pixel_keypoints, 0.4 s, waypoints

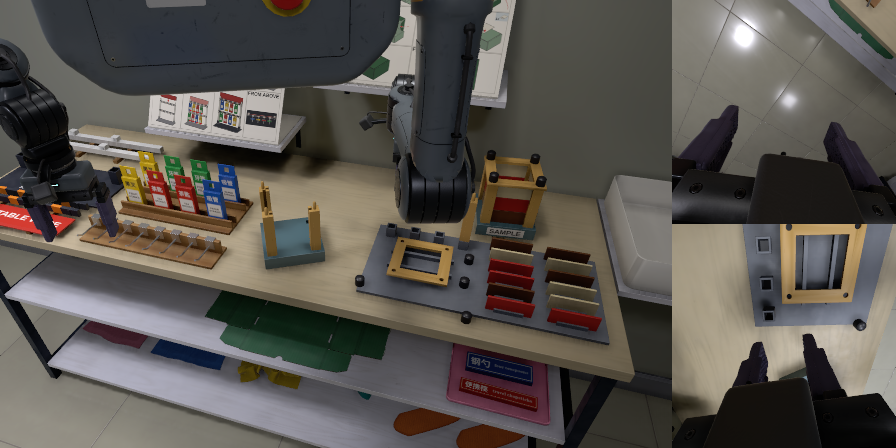R 149 -98 1077, 0 79 61, -13 61 -78, 40. L -442 10 822, 1 79 61, 99 -8 9, 94. Base. Camera 1555, -1 -79 -61

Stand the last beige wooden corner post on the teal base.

R648370485638431486637452487 L221418500 B500500500
